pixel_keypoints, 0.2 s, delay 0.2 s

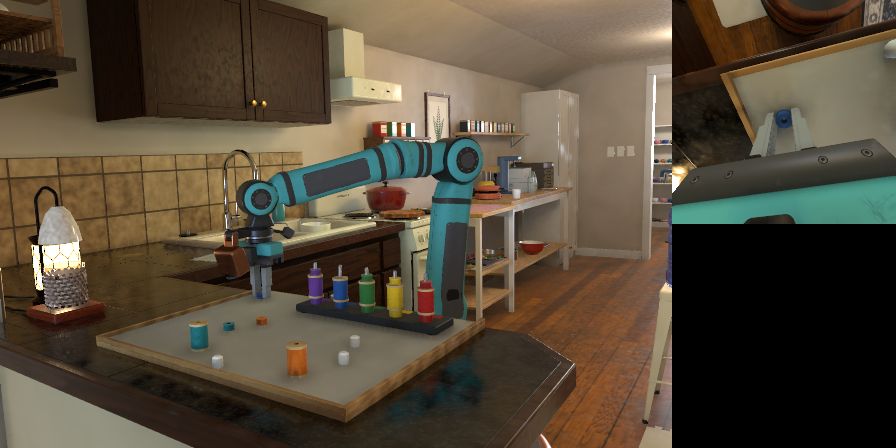R -176 161 1335, 4 99 12, 80 4 -60, 21. Camera 337, -4 -99 -12

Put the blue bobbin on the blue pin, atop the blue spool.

R428502487427577482433578492
